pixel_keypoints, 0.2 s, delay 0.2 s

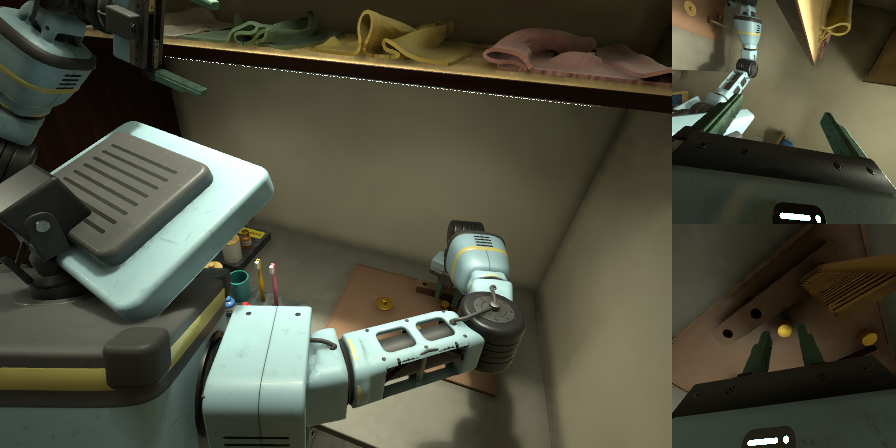R 297 198 944, -3 82 57, 76 39 -53, 36. L -192 -250 504, 91 40 2, 34 -75 -57, 110. Base. Camera 734, 3 -82 -57

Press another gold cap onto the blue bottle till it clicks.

R617567511598609511616624511 L289186501 B500500500
